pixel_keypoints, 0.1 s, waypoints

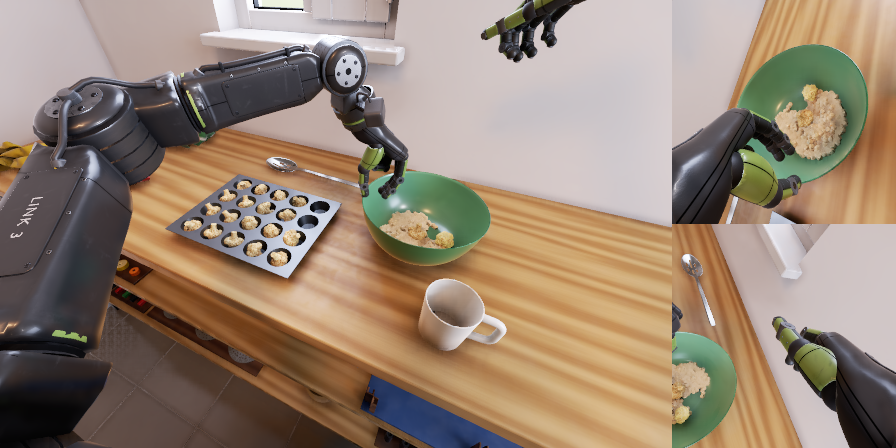R 287 -233 409, 1 74 67, -25 -64 72, 0, tips 64 96 80, 23 81 105, 5 84 111, -13 78 105, -32 69 91. L 75 -64 520, -16 77 62, -94 7 -33, 24, tips 15 -27 125, 23 -66 125, 7 -66 125, -10 -40 66, -22 -39 59. Base. Head 15 42. Camera 437, 0 -74 -67

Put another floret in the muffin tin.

R737119496695269499685264499t500499499i500500500m500500500r500500500l500500500 L595373546562458541578459535t500500500i500499500m500499500r500500500l501500500 B500499500 E499500
